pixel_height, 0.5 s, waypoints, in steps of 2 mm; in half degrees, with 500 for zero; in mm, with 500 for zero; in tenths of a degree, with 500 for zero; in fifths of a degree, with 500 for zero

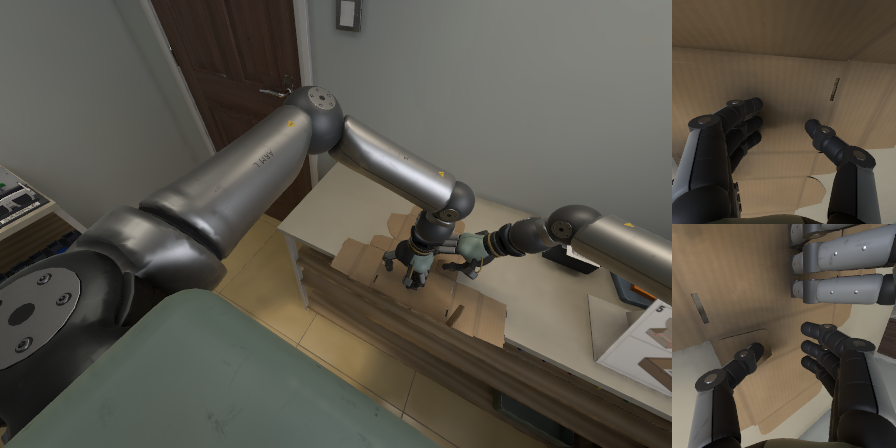R 300 601 371, -47 84 27, -73 -55 41, 43, tips 0 -33 146, 23 28 146, 0 28 147, -23 28 147. L 186 622 338, -8 99 6, -88 -10 47, 49, tips 0 34 145, 23 -32 147, 0 -32 147, -23 -34 147. Base. Head 30 50. Camera 1446, 0 77 64, 100 0 0

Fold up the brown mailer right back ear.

R440258422500500500497t500502499i500500500m500500500r500500500 L399274407502500502509t500500500i500490501m500491500r500498501 B500500500
